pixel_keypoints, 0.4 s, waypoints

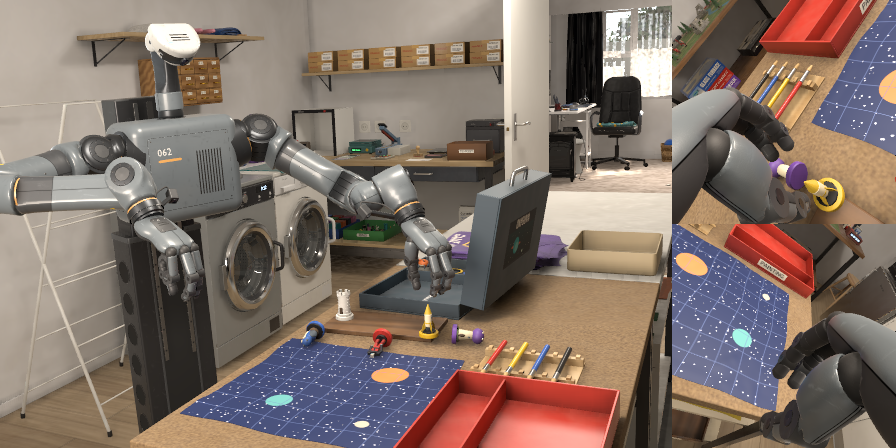R -275 116 1350, 6 98 18, 74 8 -66, 34, tips 17 21 124, 26 72 125, 6 72 125, -13 40 67. L 182 124 1522, 6 98 19, -60 -12 79, 42, tips 17 -18 124, 26 -76 124, 6 -76 124, -13 -41 66. Base. Camera 546, -5 -98 -19

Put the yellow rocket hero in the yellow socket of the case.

R339497500336591502356598499t500500500i500500500m500500500r500500500 L588540506581622504600631507t500497500i500502500m500502500r500500499 B500500499
